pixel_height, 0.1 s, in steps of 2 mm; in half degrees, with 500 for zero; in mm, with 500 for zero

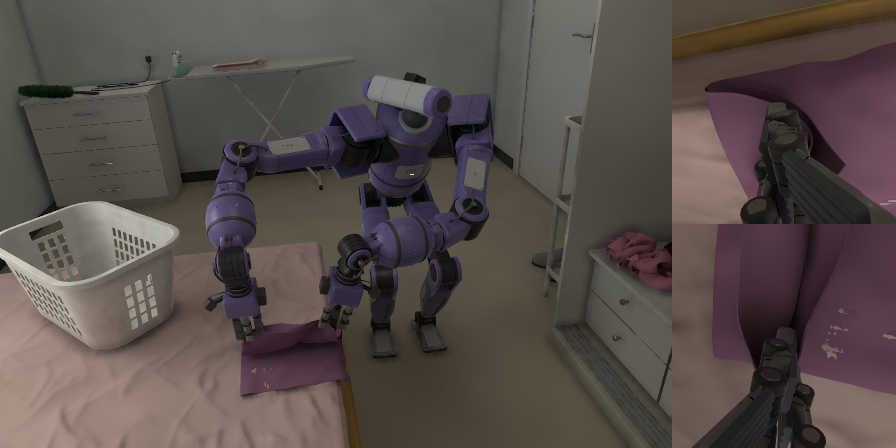R -286 833 1090, -1 98 18, 9 18 -98, 0. L -65 831 1117, -28 95 15, 9 18 -98, 0. Camera 1375, -3 43 90, 100 7 0

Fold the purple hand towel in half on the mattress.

R249346261496500500500 L333334262496499499501
